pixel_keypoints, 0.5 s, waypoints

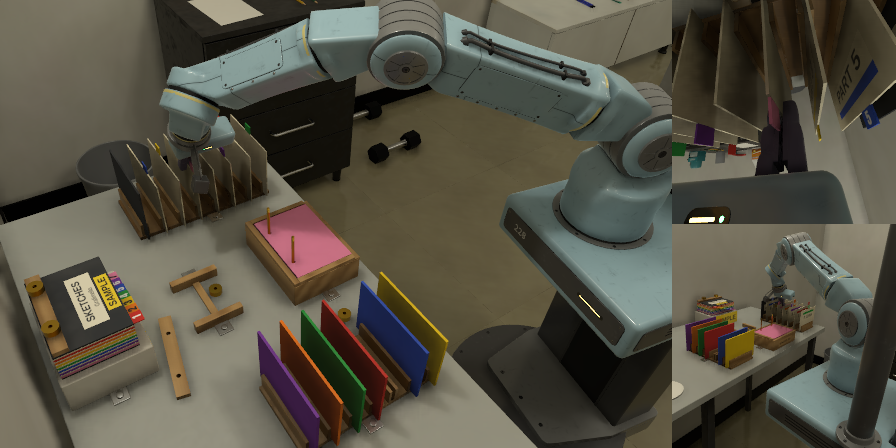R -268 -109 1045, -28 42 86, -83 34 -44, 1. Base. Camera 1507, 5 -74 -67

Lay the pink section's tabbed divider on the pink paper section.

R348212385356297394346300397 B500500500
